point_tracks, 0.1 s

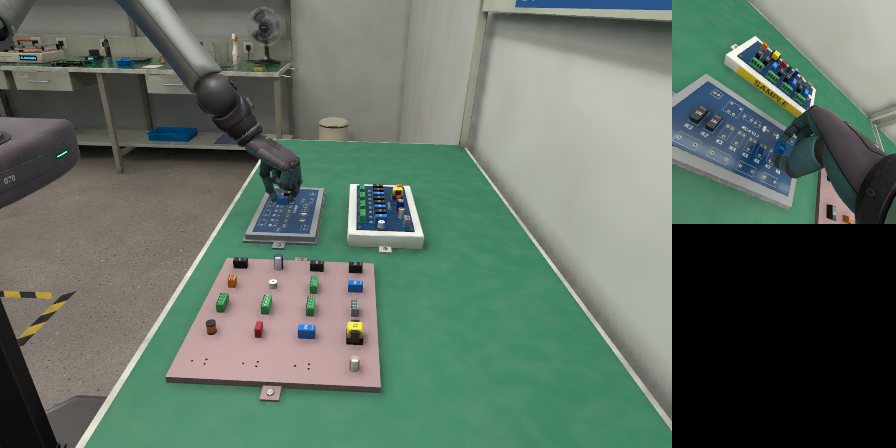R -113 -59 926, -1 90 44, 100 4 -6, 9, tips 15 30 124, 15 65 125, 6 45 63, -10 42 56, -22 42 51. Base. Camera 422, 2 -89 -45
0: (279.2, 139.1, 0.873)
1: (274.6, 194.8, 0.927)
2: (288.5, 195.3, 0.925)
3: (0.015, 0.030, 0.124)
4: (0.015, 0.065, 0.125)
5: (0.006, 0.045, 0.063)
6: (-0.010, 0.042, 0.056)
7: (-0.022, 0.042, 0.051)
base: (0.000, 0.000, 0.000)

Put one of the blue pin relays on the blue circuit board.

0: (282.9, 131.4, 0.933)
1: (280.5, 184.2, 0.986)
2: (289.3, 184.5, 0.985)
3: (0.016, 0.040, 0.122)
4: (0.017, 0.055, 0.122)
5: (0.006, 0.044, 0.064)
6: (-0.011, 0.042, 0.056)
7: (-0.021, 0.041, 0.052)
